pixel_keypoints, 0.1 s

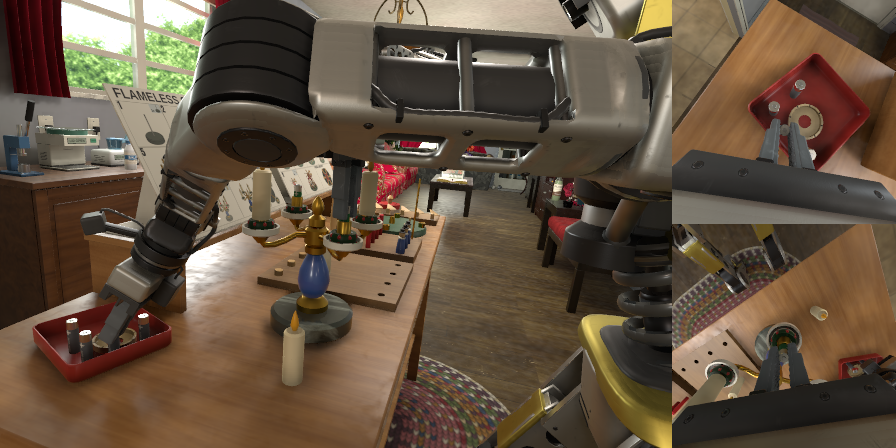R 13 -20 562, -7 97 24, -60 15 -79, 13. L -305 145 540, -56 80 21, 2 -24 97, 13. Base. Camera 340, 7 -97 -24

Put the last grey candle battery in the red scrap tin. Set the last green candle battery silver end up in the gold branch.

R514349500517475509498481491 L319553500288643511269668488 B500500500
